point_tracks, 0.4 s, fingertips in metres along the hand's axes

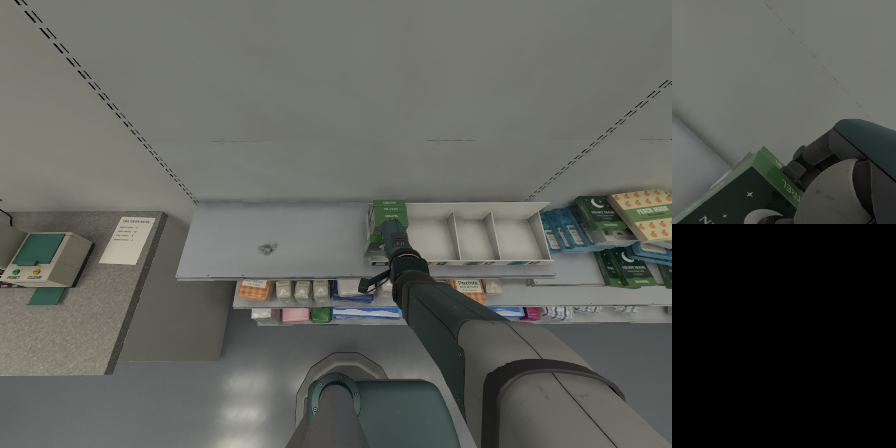R 128 44 654, 4 19 98, 1 -98 19, 17, tips 15 31 124, 21 62 125, 4 64 124. Base. Head 90 62. Camera 890, 0 -47 -88
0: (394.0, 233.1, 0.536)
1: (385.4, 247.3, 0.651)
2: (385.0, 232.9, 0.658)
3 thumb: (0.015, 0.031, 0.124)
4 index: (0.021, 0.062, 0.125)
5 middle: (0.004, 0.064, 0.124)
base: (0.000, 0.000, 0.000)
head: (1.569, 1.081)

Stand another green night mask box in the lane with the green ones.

0: (404.2, 234.1, 0.547)
1: (395.5, 239.3, 0.666)
2: (395.7, 230.7, 0.667)
3 thumb: (0.018, 0.053, 0.115)
4 index: (0.020, 0.046, 0.119)
5 middle: (0.004, 0.058, 0.122)
base: (0.000, 0.000, -0.001)
head: (1.567, 1.081)
